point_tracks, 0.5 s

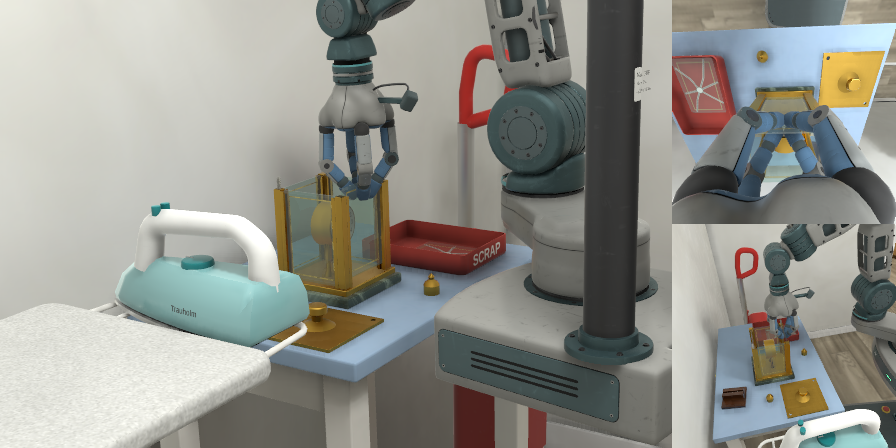R 38 -54 1676, 8 96 26, -99 11 -11, 5, tips 0 -10 157, 12 0 156, 0 13 157, -14 0 156. Base. Camera 560, -4 -96 -26
0: (354.5, 107.5, 1.645)
1: (368.7, 186.0, 1.678)
2: (352.4, 187.8, 1.675)
3: (0.000, -0.010, 0.157)
4: (0.012, 0.000, 0.156)
5: (0.000, 0.013, 0.157)
6: (-0.014, 0.000, 0.156)
base: (0.000, 0.000, 0.000)

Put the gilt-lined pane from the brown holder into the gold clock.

0: (355.0, 115.4, 1.648)
1: (367.4, 193.8, 1.680)
2: (354.3, 195.2, 1.678)
3: (0.000, -0.009, 0.156)
4: (0.010, -0.001, 0.155)
5: (0.001, 0.011, 0.155)
6: (-0.013, -0.001, 0.155)
